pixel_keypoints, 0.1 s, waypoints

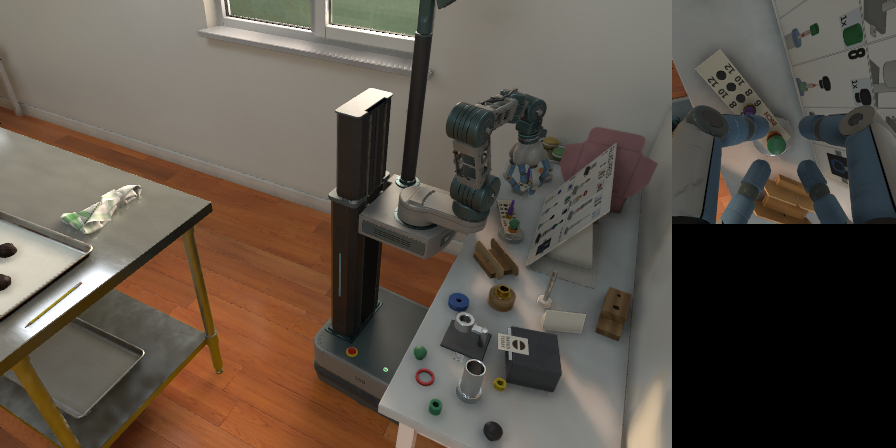R 611 -126 1547, 21 79 57, 3 58 -81, 45, tips 0 -32 157, 32 0 157, 0 32 157, -32 0 158. Base. Camera 1017, 0 -80 -61

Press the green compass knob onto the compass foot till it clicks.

R689401474685445475692460473t500500500i500500500m500500500r500500500 B500500500
